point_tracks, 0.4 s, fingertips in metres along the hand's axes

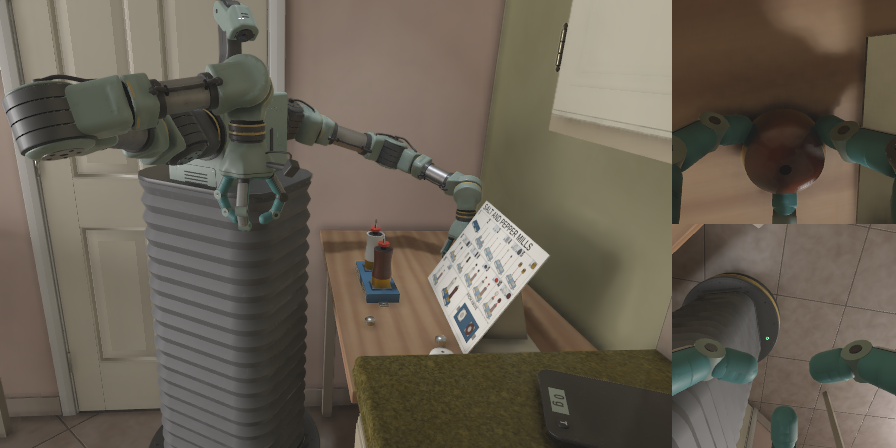R -153 2 832, -4 94 33, -87 13 -48, 38, tips 0 -27 133, 23 13 133, -24 14 133. L 389 131 1466, -1 96 26, 43 24 -87, 48, tips 0 32 146, 28 -16 146, -29 -16 146. Base. Camera 605, 4 -94 -33
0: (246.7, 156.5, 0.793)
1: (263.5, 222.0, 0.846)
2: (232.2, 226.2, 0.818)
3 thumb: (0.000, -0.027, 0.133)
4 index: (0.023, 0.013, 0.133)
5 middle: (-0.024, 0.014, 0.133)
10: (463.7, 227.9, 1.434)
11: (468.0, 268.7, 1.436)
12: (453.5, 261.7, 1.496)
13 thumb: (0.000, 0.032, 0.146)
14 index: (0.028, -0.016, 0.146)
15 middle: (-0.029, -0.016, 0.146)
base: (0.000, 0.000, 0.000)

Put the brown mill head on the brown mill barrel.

0: (246.7, 156.5, 0.792)
1: (263.4, 222.0, 0.846)
2: (232.2, 226.2, 0.818)
3 thumb: (0.000, -0.027, 0.132)
5 middle: (-0.023, 0.013, 0.133)
10: (462.3, 215.2, 1.441)
11: (465.0, 255.1, 1.450)
12: (453.7, 250.1, 1.496)
13 thumb: (0.000, 0.019, 0.142)
14 index: (0.012, -0.007, 0.140)
15 middle: (-0.013, -0.008, 0.140)
